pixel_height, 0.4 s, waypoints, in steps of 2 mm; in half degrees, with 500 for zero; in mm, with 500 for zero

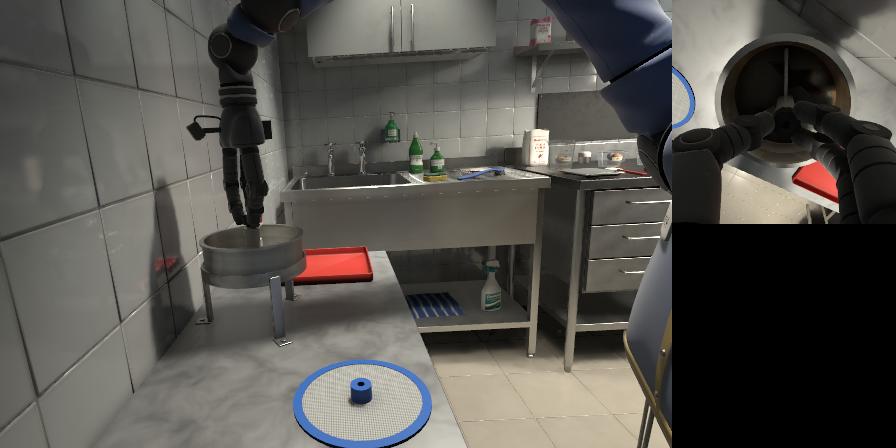R -155 128 690, 0 100 0, -46 0 89, 17, tips 0 -21 176, 15 18 177, -15 19 178. Camera 1147, -1 22 98, 100 5 0

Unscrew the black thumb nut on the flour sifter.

R249211510500500500506t500496500i500504500m500504500
